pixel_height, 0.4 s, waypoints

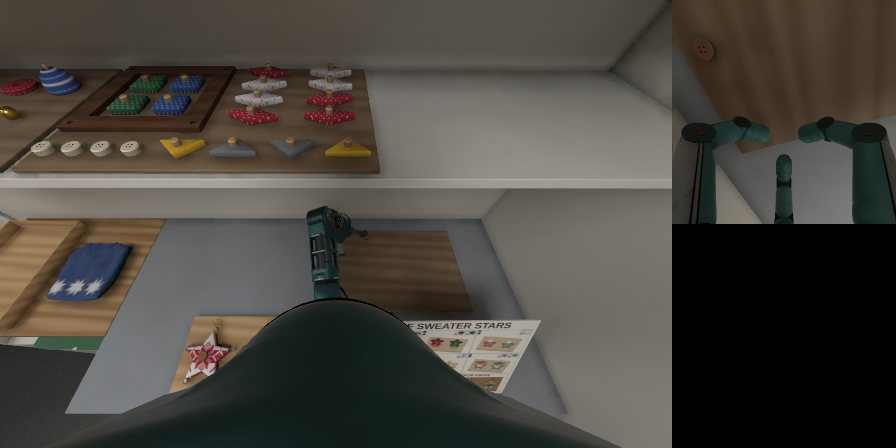R 6 754 422, -1 100 0, -74 -1 -68, 36, tips 0 -27 137, 23 13 136, -23 13 136. Base. Camera 833, 0 83 56, 100 0 0

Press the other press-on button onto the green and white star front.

R365232047501514500500t500500500i500500500m500500500 B500500500
